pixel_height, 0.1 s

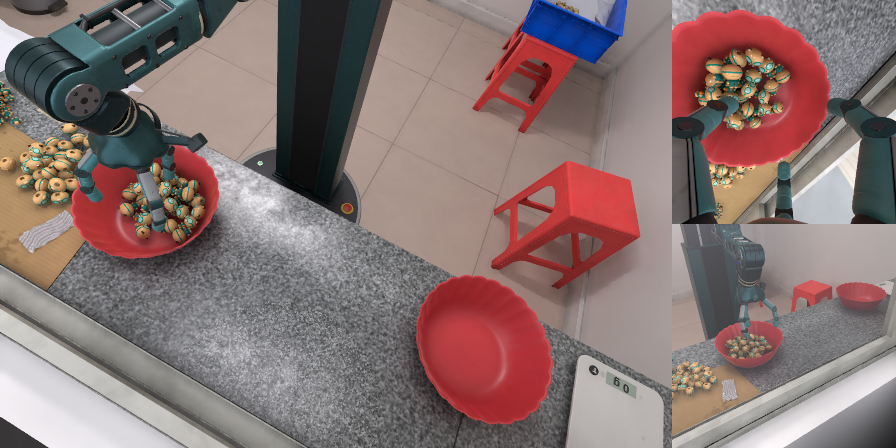R -239 544 315, -10 97 -23, -38 -25 -89, 114, tips 0 -67 153, 55 32 153, -55 32 153. Camera 670, 14 88 46, 99 -15 0

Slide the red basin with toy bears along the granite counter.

R146175134489495505484t500507500i491495500m509495500
